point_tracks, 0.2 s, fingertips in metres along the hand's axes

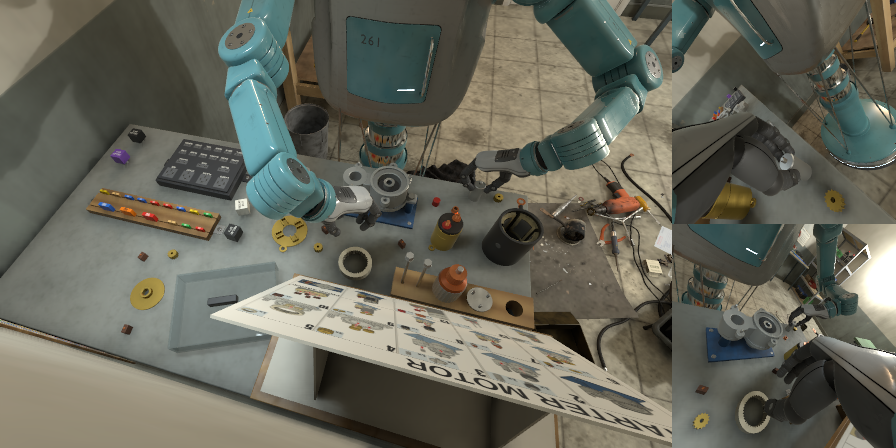R 24 4 624, 4 52 85, 92 -36 18, 35, tips 15 22 124, 21 72 125, 4 72 125. L 335 -89 767, 2 51 86, 90 37 -24, 18, tips 15 -30 124, 24 -63 125, 6 -63 125. Base. Camera 668, -4 -52 -85
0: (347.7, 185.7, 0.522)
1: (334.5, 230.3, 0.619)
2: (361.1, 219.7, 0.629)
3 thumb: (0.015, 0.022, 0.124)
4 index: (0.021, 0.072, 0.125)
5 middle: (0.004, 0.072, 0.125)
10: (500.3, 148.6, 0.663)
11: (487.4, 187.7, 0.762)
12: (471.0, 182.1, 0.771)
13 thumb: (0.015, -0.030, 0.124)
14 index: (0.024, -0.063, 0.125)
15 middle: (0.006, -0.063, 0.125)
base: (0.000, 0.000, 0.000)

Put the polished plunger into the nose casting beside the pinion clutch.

0: (347.7, 185.7, 0.522)
1: (334.3, 230.3, 0.619)
2: (361.2, 219.6, 0.629)
3 thumb: (0.015, 0.021, 0.124)
5 middle: (0.004, 0.073, 0.126)
10: (502.0, 145.6, 0.656)
11: (485.5, 184.3, 0.757)
12: (475.3, 180.9, 0.762)
13 thumb: (0.017, -0.046, 0.118)
14 index: (0.022, -0.054, 0.122)
15 middle: (0.006, -0.055, 0.122)
